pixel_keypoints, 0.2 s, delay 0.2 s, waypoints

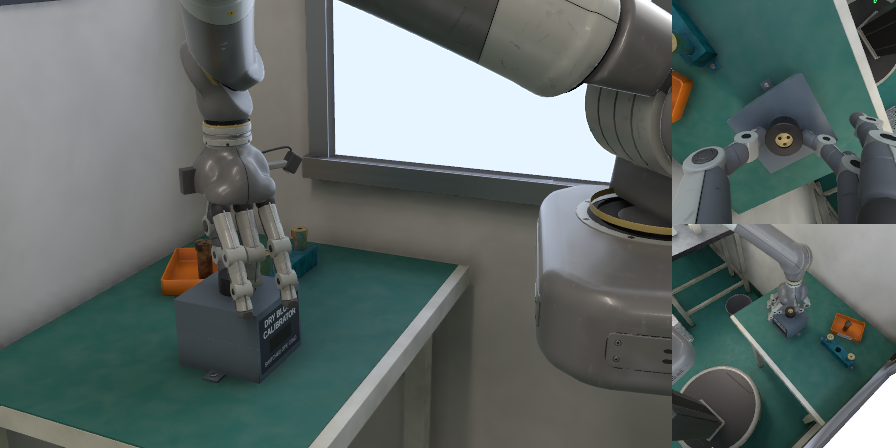R -132 65 1036, 2 94 33, 50 28 -82, 42, tips 0 -33 175, 30 95 177, 0 31 178, -30 95 176. Camera 1377, -2 -94 -33

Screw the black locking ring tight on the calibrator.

R396441500391558503411583497t500496500i500500500m500503500r500500500
